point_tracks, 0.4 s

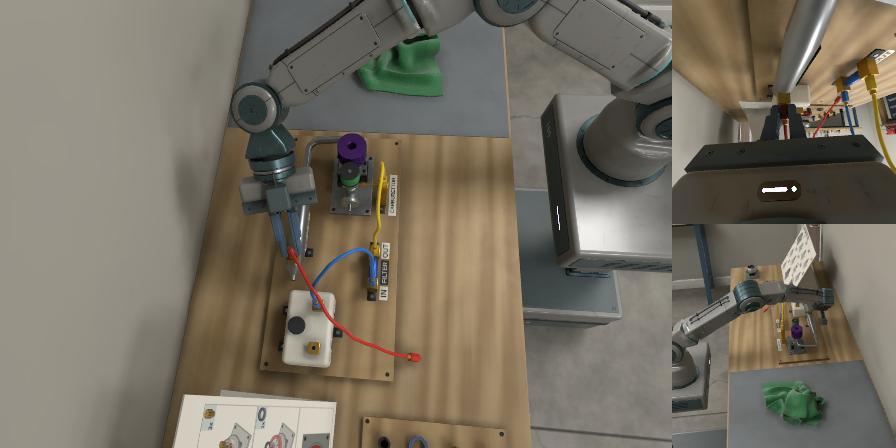R -73 37 701, 15 92 37, 98 -17 3, 12. Camera 759, -6 -35 -93
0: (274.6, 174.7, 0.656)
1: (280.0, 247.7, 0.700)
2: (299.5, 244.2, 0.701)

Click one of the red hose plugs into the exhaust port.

0: (275.4, 180.0, 0.664)
1: (285.1, 250.2, 0.712)
2: (297.1, 248.0, 0.712)
